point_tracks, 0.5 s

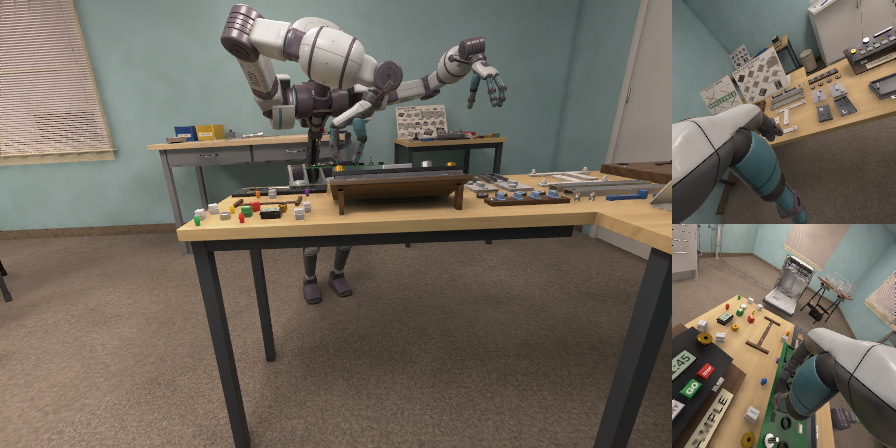R 33 -197 911, 1 97 25, -100 -1 9, 13, tips 22 34 153, 24 80 155, 9 56 79. L 596 -490 1230, 5 95 31, -30 -28 91, 119, tips 22 14 152, 30 -130 154, 6 -130 154. Base. Camera 969, -5 -95 -31
0: (345.7, 115.4, 0.882)
1: (351.4, 157.5, 0.910)
2: (340.3, 157.6, 0.913)
3: (0.022, 0.034, 0.153)
4: (0.024, 0.080, 0.155)
5: (0.009, 0.056, 0.079)
10: (484.7, 69.8, 1.192)
11: (469.6, 103.8, 1.293)
12: (495.2, 101.1, 1.166)
13: (0.022, 0.014, 0.152)
14: (0.030, -0.130, 0.154)
15: (0.006, -0.130, 0.154)
base: (0.000, 0.000, 0.000)

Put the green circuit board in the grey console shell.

0: (381.0, 117.2, 0.930)
1: (383.6, 157.1, 0.956)
2: (377.2, 157.2, 0.958)
3: (0.026, 0.063, 0.144)
4: (0.028, 0.052, 0.145)
10: (484.6, 69.8, 1.192)
11: (469.5, 103.8, 1.292)
12: (495.1, 101.0, 1.166)
